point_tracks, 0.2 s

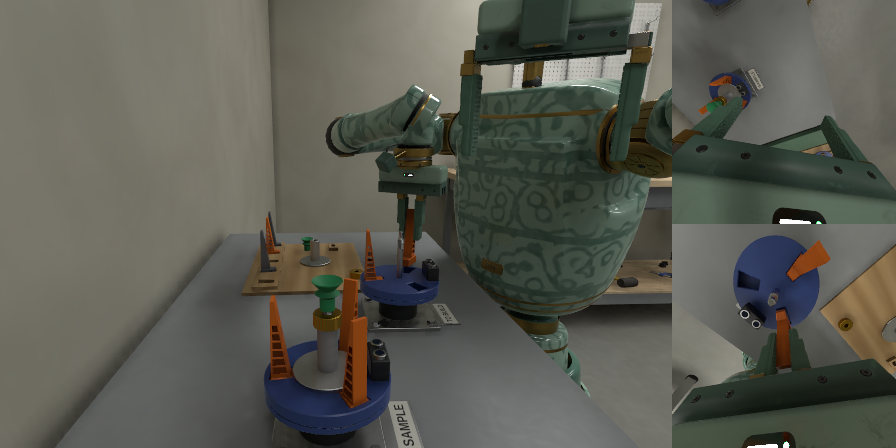R 135 15 728, 0 97 24, -88 -11 45, 16. L 181 -71 361, 0 97 24, 83 13 -55, 110. Base. Camera 330, 0 -97 -24
0: (412.2, 164.7, 0.699)
1: (419.0, 232.4, 0.720)
2: (399.9, 230.0, 0.736)
10: (553.5, -4.2, 0.333)
11: (625.0, 145.3, 0.325)
12: (464.2, 142.0, 0.397)
base: (0.000, 0.000, 0.000)

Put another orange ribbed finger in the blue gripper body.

0: (411.9, 171.3, 0.702)
1: (414.4, 238.0, 0.727)
2: (403.8, 236.6, 0.736)
10: (553.4, -4.1, 0.333)
11: (625.0, 145.4, 0.325)
12: (464.1, 142.1, 0.397)
